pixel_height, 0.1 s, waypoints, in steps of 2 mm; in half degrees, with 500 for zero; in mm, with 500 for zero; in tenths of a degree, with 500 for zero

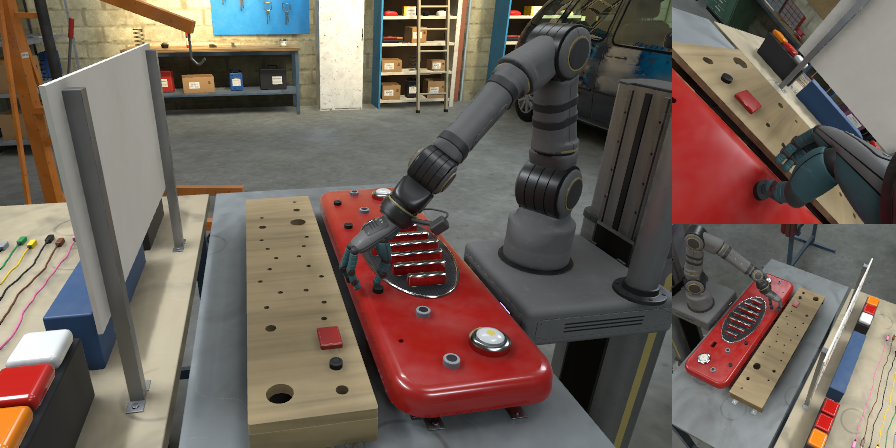R 53 433 731, 1 100 0, -99 0 -17, 22, tips 12 23 104, 18 57 106, 3 57 105. Base. Camera 1374, 0 41 91, 100 0 0

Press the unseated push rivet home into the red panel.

R356297476501485500506t501496501i500502500m500502500 B501500500
